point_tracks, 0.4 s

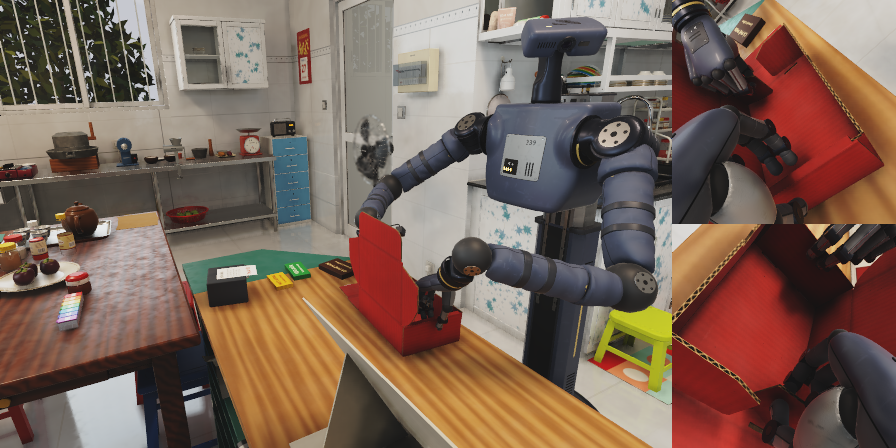R 112 202 1122, -13 97 22, 32 25 -91, 0, tips 22 38 106, 19 52 109, 6 46 61, -10 43 56, -22 42 50. L 221 215 936, -5 95 30, 38 29 -88, 29, tips 15 -25 124, 24 -69 125, 5 -69 125, -10 -42 65, -22 -40 56. Base. Camera 1299, -3 -96 -29
0: (383.0, 255.5, 1.095)
1: (374.7, 295.9, 1.131)
2: (377.7, 299.0, 1.113)
3: (0.022, 0.038, 0.106)
4: (0.019, 0.052, 0.109)
5: (0.006, 0.046, 0.061)
6: (-0.010, 0.043, 0.056)
7: (-0.022, 0.042, 0.050)
10: (438.9, 269.2, 0.900)
11: (439.0, 323.4, 0.915)
12: (426.2, 312.8, 0.957)
13: (0.015, -0.025, 0.124)
14: (0.024, -0.069, 0.125)
15: (0.005, -0.069, 0.125)
16: (-0.010, -0.042, 0.065)
17: (-0.022, -0.040, 0.056)
base: (0.000, 0.000, 0.000)

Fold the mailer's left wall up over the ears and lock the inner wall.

0: (382.7, 258.4, 1.097)
1: (374.7, 298.6, 1.133)
2: (377.7, 301.7, 1.115)
3: (0.022, 0.059, 0.091)
4: (0.024, 0.032, 0.093)
5: (0.006, 0.045, 0.063)
7: (-0.021, 0.042, 0.051)
10: (437.3, 262.0, 0.883)
11: (442.1, 318.8, 0.889)
12: (426.0, 306.7, 0.942)
13: (0.015, -0.019, 0.124)
14: (0.024, -0.075, 0.125)
15: (0.006, -0.075, 0.125)
16: (-0.010, -0.041, 0.066)
17: (-0.021, -0.039, 0.060)
